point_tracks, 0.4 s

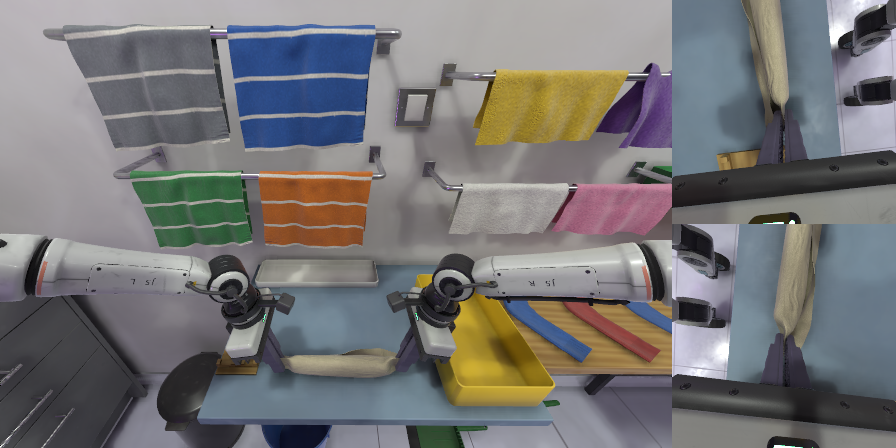R 142 301 544, -20 83 52, 1 -53 85, 4. L -124 302 544, 21 83 52, -1 53 -85, 4. Base. Head 0 32. Camera 574, 0 -85 -53
0: (422.0, 327.8, 0.482)
1: (402.0, 367.5, 0.534)
2: (399.6, 356.5, 0.554)
10: (257.1, 328.8, 0.481)
11: (276.6, 368.2, 0.534)
12: (278.8, 357.1, 0.554)
base: (0.000, 0.000, 0.000)
head: (-0.001, 0.557)

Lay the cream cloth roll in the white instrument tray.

0: (425.1, 317.8, 0.468)
1: (404.2, 359.7, 0.519)
2: (401.7, 348.5, 0.540)
10: (254.7, 318.1, 0.467)
11: (274.9, 359.7, 0.520)
12: (277.2, 348.5, 0.540)
